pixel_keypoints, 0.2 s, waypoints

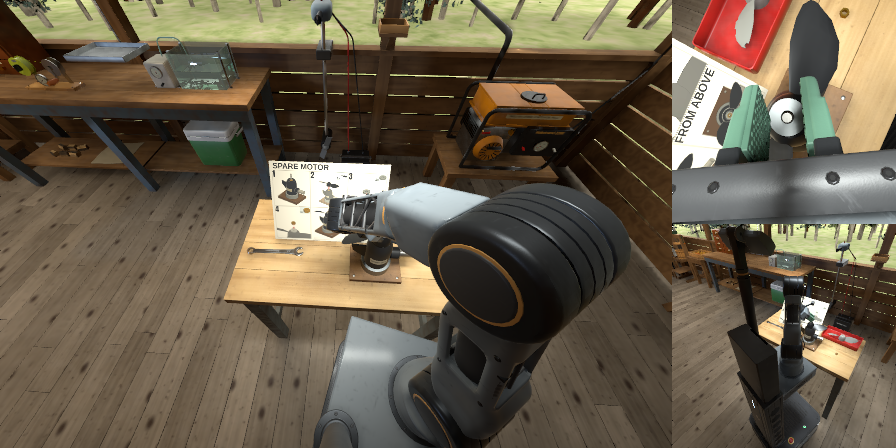R 143 1 628, 68 10 73, 47 71 -52, 27. Base. Head 17 53. Camera 752, 0 -60 -80

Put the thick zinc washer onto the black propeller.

R525494508545494504554508512 B500500500 E499500
